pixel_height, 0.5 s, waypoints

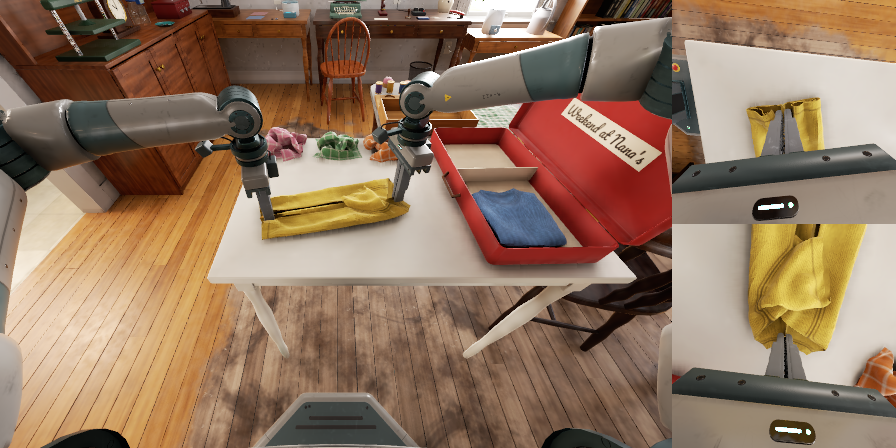R 168 458 511, 0 100 0, -25 0 97, 2. L -168 458 438, 0 100 0, -25 0 97, 3. Base. Head 0 48. Camera 476, 0 75 67, 100 0 0

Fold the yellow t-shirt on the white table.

R400205018500528501498 L269203018500528500497 B500500500 E499500
